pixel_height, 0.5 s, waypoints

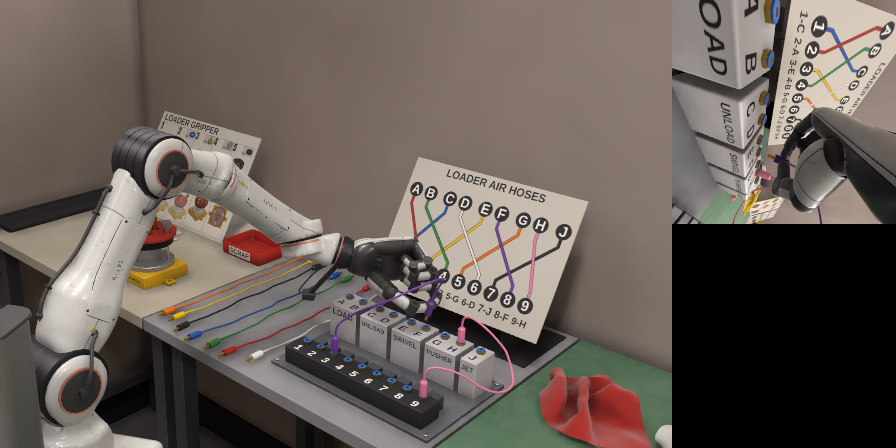R 205 753 1485, 69 39 -60, 65 0 76, 0, tips 25 53 153, 27 80 156, 9 64 89, -14 61 80, -31 59 72. Base. Camera 890, 1 36 93, 100 -2 0

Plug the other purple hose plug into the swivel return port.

R433310131500499500500t505523487i503478486m500500500r500501499l501500500 B500500501
